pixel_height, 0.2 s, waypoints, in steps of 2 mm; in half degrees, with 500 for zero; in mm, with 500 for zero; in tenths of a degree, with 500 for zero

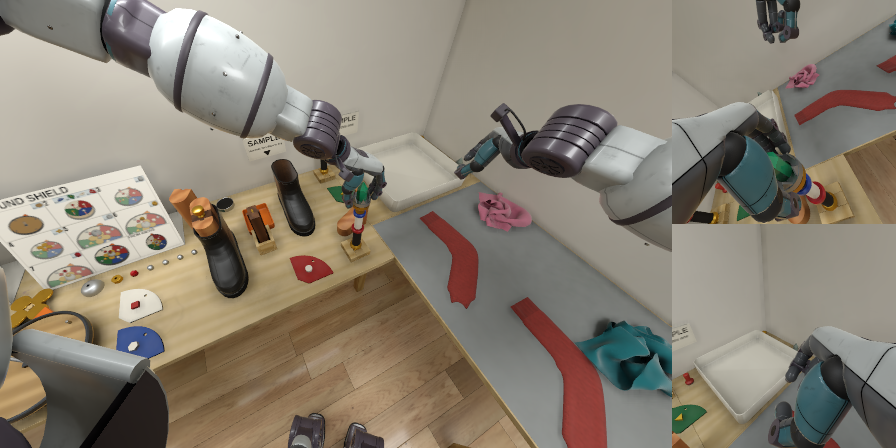R 330 384 500, -37 87 33, 61 -4 79, 18, tips 24 31 133, 25 85 135, 9 55 93. L 71 465 465, -1 100 0, -84 -1 -55, 57, tips 21 -19 153, 34 -97 155, 9 -96 155. Base. Camera 1503, 0 78 62, 100 0 0

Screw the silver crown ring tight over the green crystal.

R462165560500500500501t500500500i500500500m500500499 L361196519501486500499t500500500i500500500m500500500 B500500500
